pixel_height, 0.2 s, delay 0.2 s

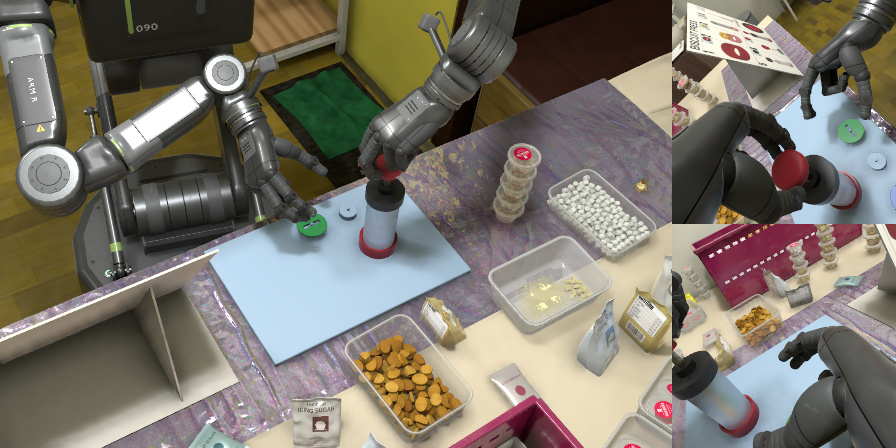R 23 1032 925, 82 54 -19, -22 0 -97, 77, tips 15 1 124, 24 93 126, 6 93 125, -10 40 66, -22 39 60. L 134 938 901, -1 100 1, 90 0 44, 34, tips 15 -22 124, 25 -71 125, 6 -71 125, -10 -43 56, -22 -42 51. Base. Camera 1139, 4 77 64, 100 -6 0

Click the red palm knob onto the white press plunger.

R311190108500500500501t500500500i499500500m500500500r500500500l500500500 L389163199500500500501t500501500i500499500m500499500r500500500l500500500 B500500500
